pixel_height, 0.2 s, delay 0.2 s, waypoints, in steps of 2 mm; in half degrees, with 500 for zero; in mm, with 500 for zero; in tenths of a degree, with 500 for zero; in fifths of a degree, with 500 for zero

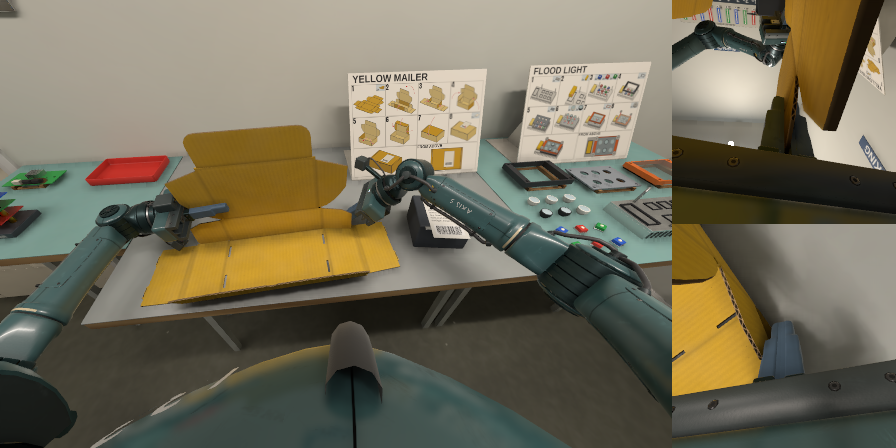R 23 435 448, -65 74 17, 26 0 97, 0. L -241 342 388, 98 -9 16, -17 -15 97, 3. Base. Head 3 46. Camera 1261, 0 72 70, 100 0 0

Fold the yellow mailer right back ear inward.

R331235412501500501501 L222205458499501500497 B500500500 E496499
